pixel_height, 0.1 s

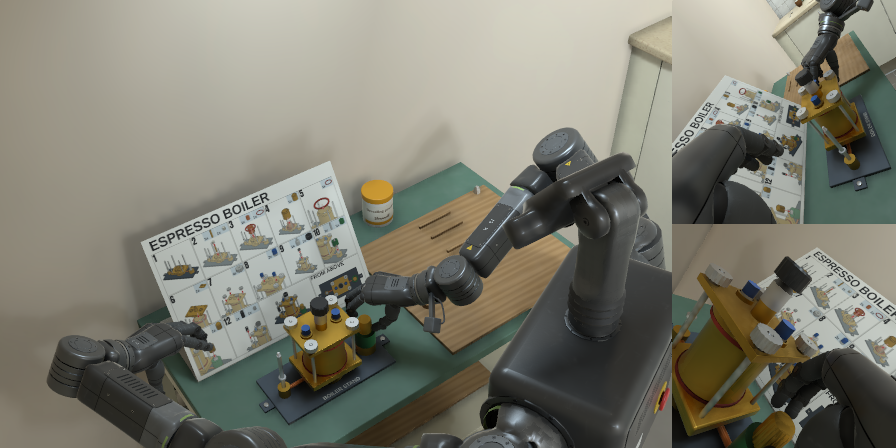R -13 1191 1059, -39 91 11, -88 -41 25, 31, tips 14 23 124, 24 70 125, 5 69 126, -10 42 56, -22 42 51. L -318 1072 857, 19 96 22, -61 28 -74, 96, tips 15 12 123, 21 -106 124, 4 -106 125, -13 -107 122, -28 -104 102. Base. Camera 1281, -4 66 75, 100 6 0

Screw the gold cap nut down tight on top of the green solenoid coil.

R364319089500457500500t500501500i500500500m500500500r500500500l500500500 L182370208500500500500 B500500500
